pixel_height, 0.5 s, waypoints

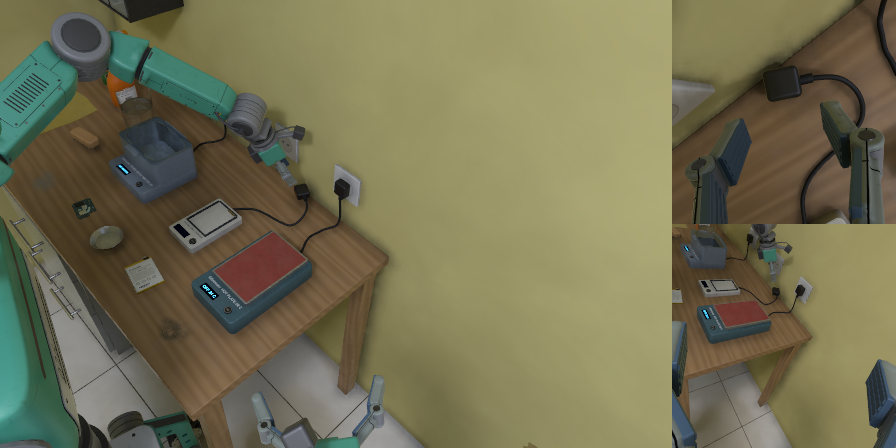R 12 558 257, -9 27 96, 99 -12 12, 116. L -73 850 961, 38 90 20, 34 7 -94, 55. Base. Camera 965, 4 73 68, 100 -6 0

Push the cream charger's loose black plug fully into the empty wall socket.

R318388407500500500500 L298187046502500500500 B500500500
